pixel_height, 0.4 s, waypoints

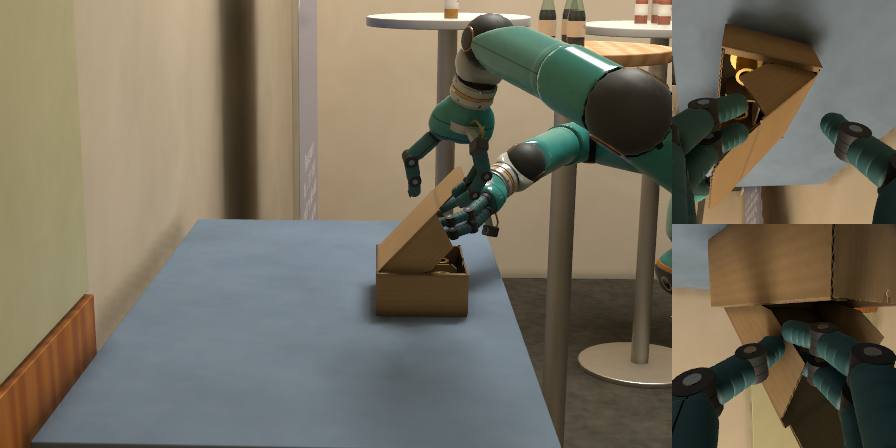R 164 412 1754, -69 32 -65, 69 4 -72, 0, tips 0 -8 144, 12 7 146, -12 7 148. L 145 312 1553, -24 91 34, -96 -16 -23, 51, tips 0 35 145, 12 -33 147, -12 -33 147. Base. Camera 510, 0 23 97, 100 0 0

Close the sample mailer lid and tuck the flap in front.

R436225097500499501500t500512495i500490496m500484491 L426158228462521501499t500501500i500500500m500501500 B500500500
